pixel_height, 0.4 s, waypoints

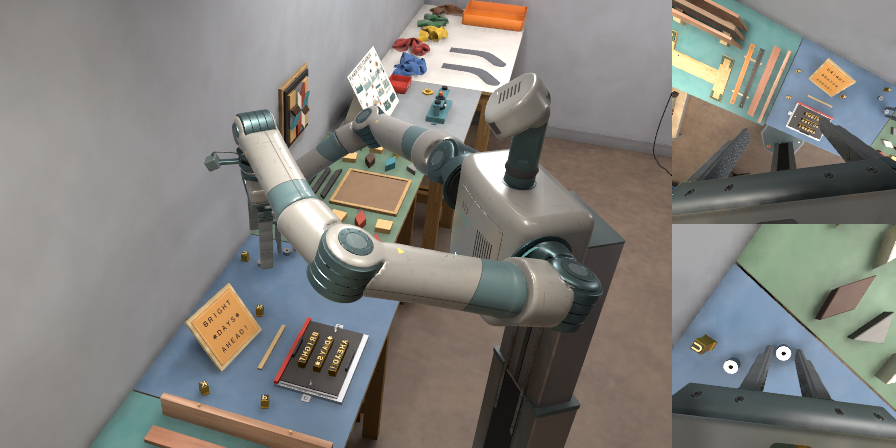R -126 1334 1769, 1 100 0, 96 -1 27, 41. L -132 815 1095, 0 100 0, -26 0 96, 128. Base. Camera 1359, 2 57 82, 100 -3 0

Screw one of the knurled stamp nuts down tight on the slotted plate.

R286249013500500501460 L260242544500500500500 B500500500
